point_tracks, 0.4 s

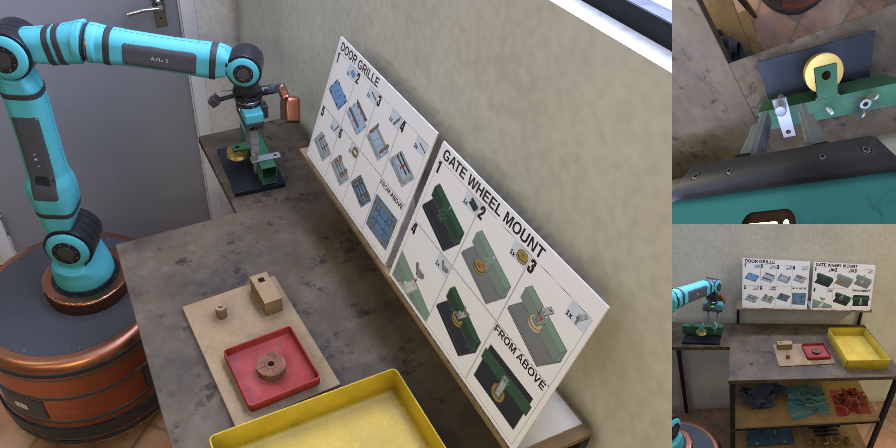R -217 -209 1769, 0 76 65, -33 -61 72, 38. Base. Camera 1123, 0 -76 -65
0: (247.7, 102.3, 1.691)
1: (254.2, 148.7, 1.748)
2: (248.7, 136.8, 1.790)
base: (0.000, 0.000, 0.000)

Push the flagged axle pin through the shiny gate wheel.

0: (249.2, 104.7, 1.690)
1: (255.7, 151.1, 1.746)
2: (250.2, 139.3, 1.788)
